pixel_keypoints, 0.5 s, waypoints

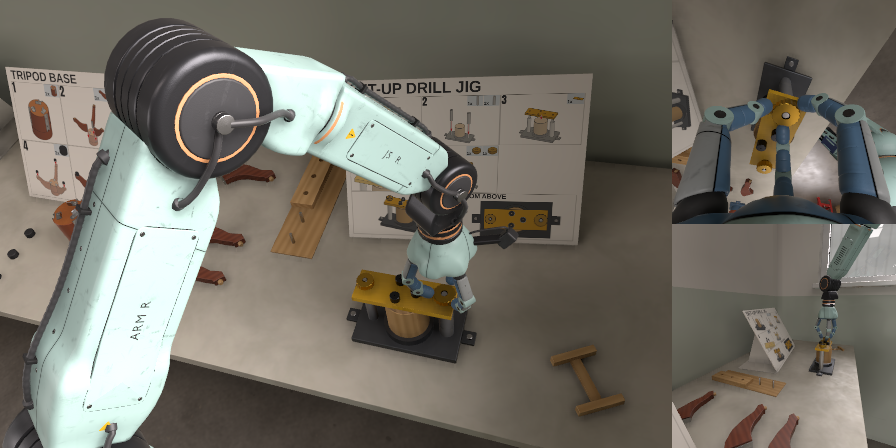R 165 100 904, 18 63 75, -51 72 -48, 34, tips 0 -24 146, 25 12 146, -21 11 146. Base. Camera 904, -17 -64 -75

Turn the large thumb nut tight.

R604524499596578505619616493t500498500i500500500m501501498 B500500500
